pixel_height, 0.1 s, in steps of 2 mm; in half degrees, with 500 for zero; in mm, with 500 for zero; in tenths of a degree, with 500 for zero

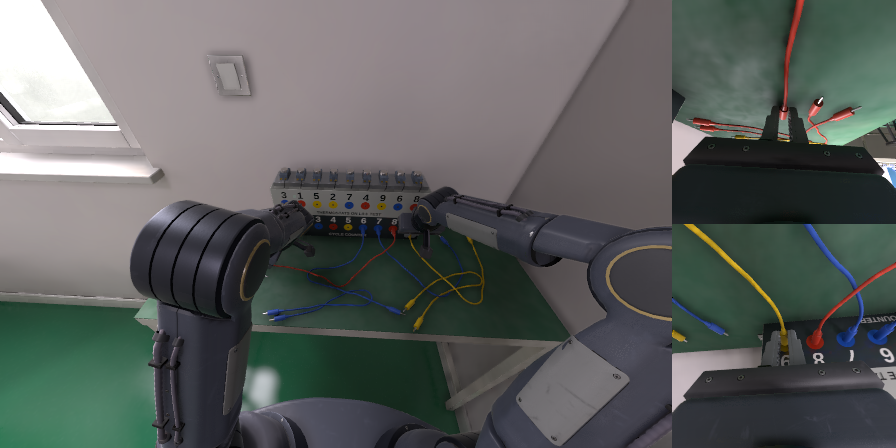R 230 480 502, 4 85 52, -100 0 6, 10. L -221 519 424, -56 82 11, -19 -1 -98, 13. Base. Camera 1335, 0 66 75, 100 0 0

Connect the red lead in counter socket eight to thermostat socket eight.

R408228429506500500490 L260260408500500500488 B500500500
